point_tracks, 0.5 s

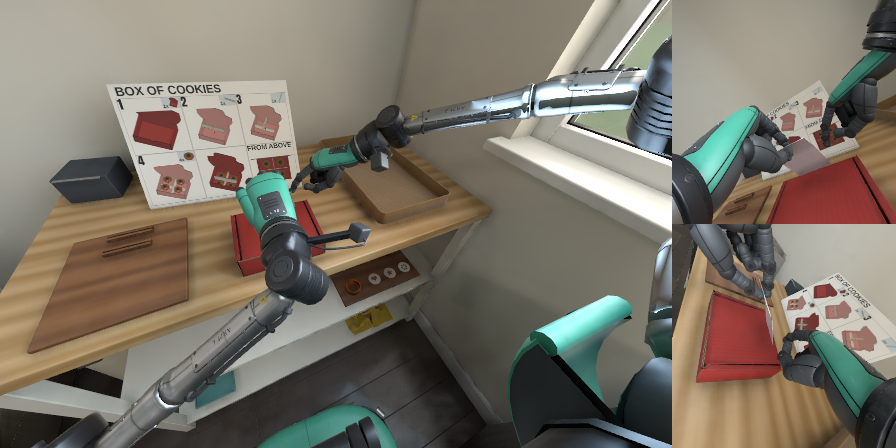R -40 -73 543, -26 67 70, -95 -29 -8, 0, tips 33 78 95, 29 110 121, 5 40 64, -10 38 59, -22 38 55. L -122 -56 437, -31 -9 95, 29 94 19, 0, tips 15 -40 123, 17 -50 125, 7 -45 63, -10 -42 56, -22 -42 51. Base. Camera 431, 5 -71 -70
0: (330.5, 148.3, 0.459)
1: (322.3, 194.1, 0.544)
2: (314.4, 191.6, 0.542)
3: (0.033, 0.078, 0.095)
4: (0.029, 0.110, 0.121)
5: (0.005, 0.040, 0.064)
6: (-0.010, 0.038, 0.059)
7: (-0.022, 0.038, 0.055)
10: (276.4, 192.3, 0.324)
11: (274.2, 199.5, 0.439)
12: (270.6, 189.6, 0.435)
13: (0.015, -0.040, 0.123)
14: (0.017, -0.050, 0.125)
15: (0.007, -0.045, 0.063)
16: (-0.010, -0.042, 0.056)
17: (-0.022, -0.042, 0.051)
base: (0.000, 0.000, 0.000)

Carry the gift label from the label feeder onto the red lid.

0: (332.5, 148.7, 0.453)
1: (324.0, 194.8, 0.538)
2: (315.9, 192.1, 0.537)
4: (0.029, 0.110, 0.122)
6: (-0.010, 0.038, 0.058)
10: (274.6, 192.9, 0.331)
11: (271.8, 200.1, 0.446)
12: (268.4, 190.4, 0.442)
13: (0.016, -0.049, 0.120)
14: (0.019, -0.040, 0.121)
15: (0.007, -0.044, 0.063)
16: (-0.011, -0.042, 0.057)
17: (-0.021, -0.041, 0.052)
